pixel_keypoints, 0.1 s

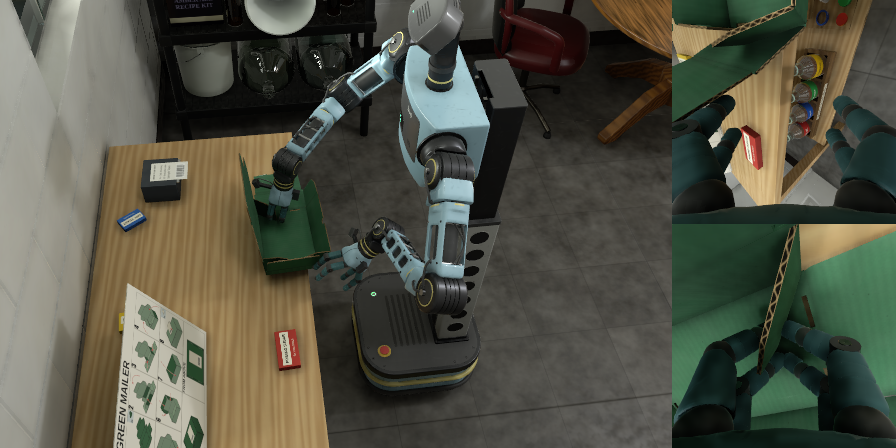R -181 -23 2085, -20 69 70, 15 -68 71, 0, tips 19 -9 129, 19 4 128, -19 5 129, -19 -5 130. L -10 147 1894, -67 57 48, 72 32 62, 89, tips 19 53 131, 19 -52 131, -19 -52 131, -19 52 131. Base. Camera 2395, 1 -64 -77

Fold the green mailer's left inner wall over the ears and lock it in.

R446447503440493503441486503t500517491i500477486m500473481r500528481 L521517505508561507477544506t500500500i500497500m500500500r500500500 B500500500
